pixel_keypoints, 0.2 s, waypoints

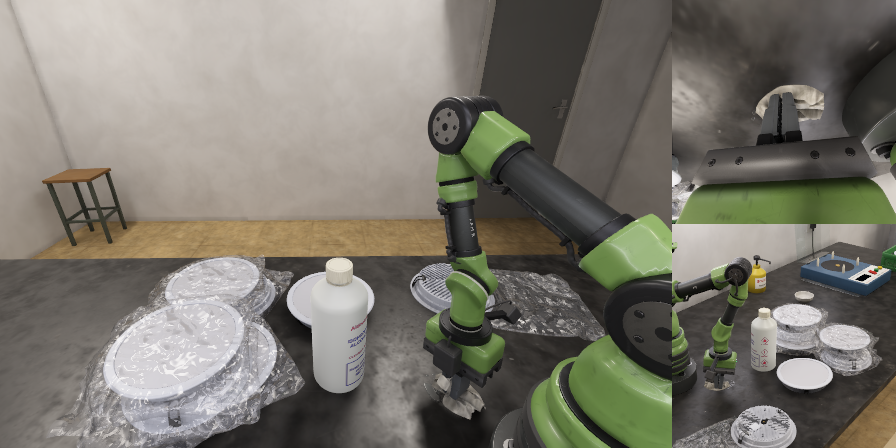R 186 245 477, 3 93 36, 62 27 -74, 2. Camera 439, 0 -90 -43

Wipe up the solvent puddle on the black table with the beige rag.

R612628532597714533606725542
